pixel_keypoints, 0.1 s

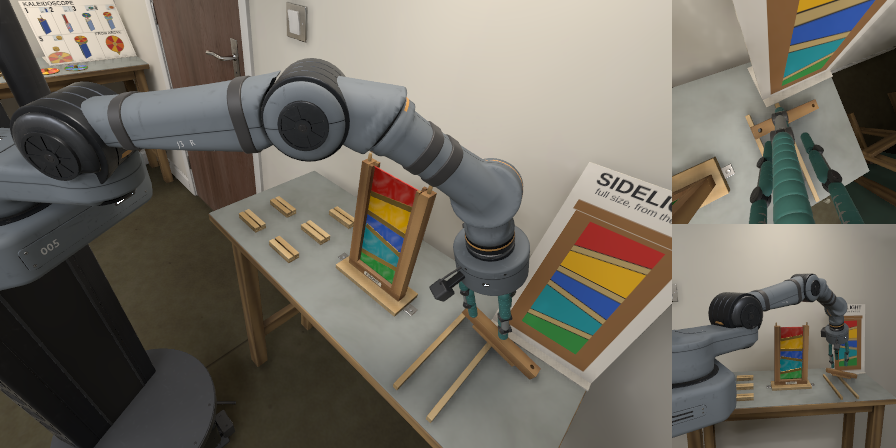R 284 163 615, 33 68 65, 86 7 -51, 55. Base. Camera 591, 7 -77 -63

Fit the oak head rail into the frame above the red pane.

R649591528 B500500500
